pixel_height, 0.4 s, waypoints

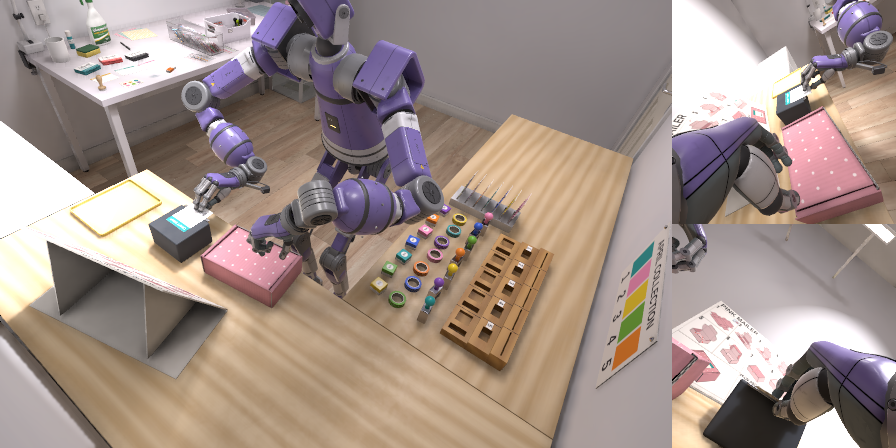R -315 759 829, -52 50 -69, -30 -86 -40, 1, tips 15 39 125, 24 55 126, 7 55 126, -10 40 66. L -86 674 603, 1 100 0, 95 -1 -31, 31, tips 15 -24 125, 23 -70 126, 6 -70 125, -10 -40 66. Base. Camera 838, 6 69 72, 100 -9 0

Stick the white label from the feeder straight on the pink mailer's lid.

R201206082500500500499t501512495i497487496m499490496r500500495 L272251164500500500501t500499500i500501500m500500500r500500501 B500500500
